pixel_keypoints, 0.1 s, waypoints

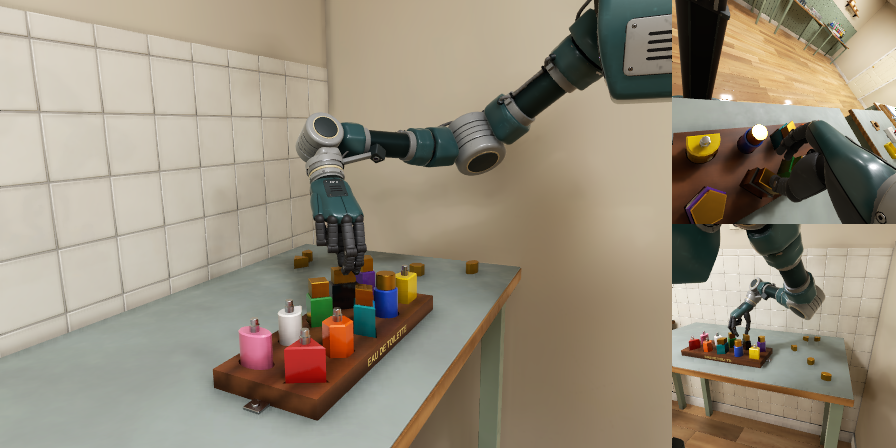R 17 63 796, 1 98 20, 28 19 -94, 30, tips 15 24 125, 23 69 126, 6 69 125, -10 40 66, -21 39 60. Base. Camera 316, -3 -98 -18

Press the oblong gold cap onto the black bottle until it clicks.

R517434520513537514522546521t497500500i500502500m500502500r500500500l500500500 B500500500
